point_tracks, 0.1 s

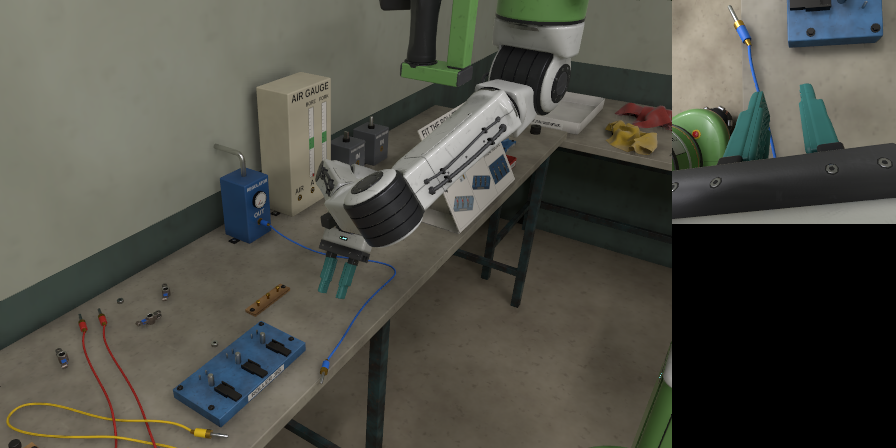R -7 135 1180, -29 96 -4, -88 -25 39, 30. Base. Camera 798, 0 -87 -49
0: (348.7, 233.0, 1.185)
1: (342.5, 292.7, 1.170)
2: (320.8, 285.3, 1.190)
base: (0.000, 0.000, 0.000)

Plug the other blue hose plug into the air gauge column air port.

0: (351.3, 239.7, 1.173)
1: (351.4, 300.4, 1.153)
2: (327.6, 295.4, 1.167)
